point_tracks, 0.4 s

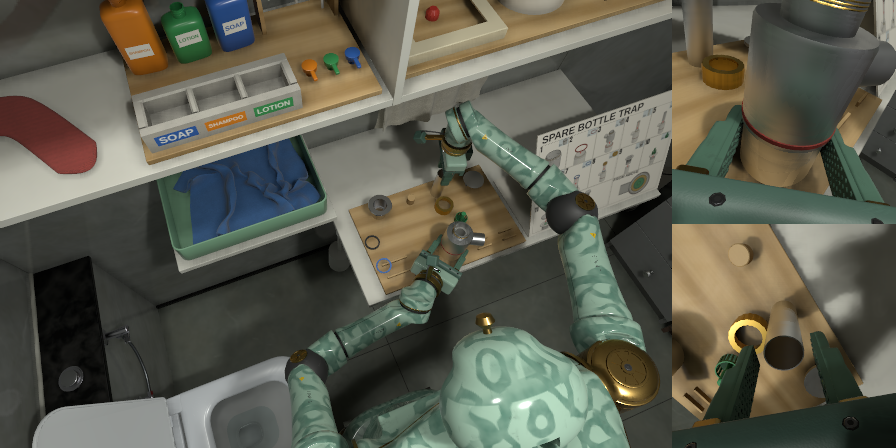R 282 -133 1147, 1 43 90, -2 -90 43, 44. L 299 59 1135, 56 -62 55, 82 52 -25, 61. Base. Camera 1898, -1 -43 -90
0: (453.5, 144.9, 1.039)
1: (444.3, 182.4, 1.134)
2: (441.4, 161.6, 1.161)
10: (430.4, 277.8, 1.068)
11: (464.7, 254.3, 1.125)
12: (437.0, 237.7, 1.145)
base: (0.000, 0.000, 0.000)

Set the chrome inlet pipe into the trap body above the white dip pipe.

0: (450.4, 153.1, 1.067)
1: (441.6, 188.8, 1.163)
2: (438.8, 168.2, 1.190)
10: (430.5, 277.8, 1.068)
11: (463.2, 253.3, 1.126)
12: (438.6, 238.5, 1.144)
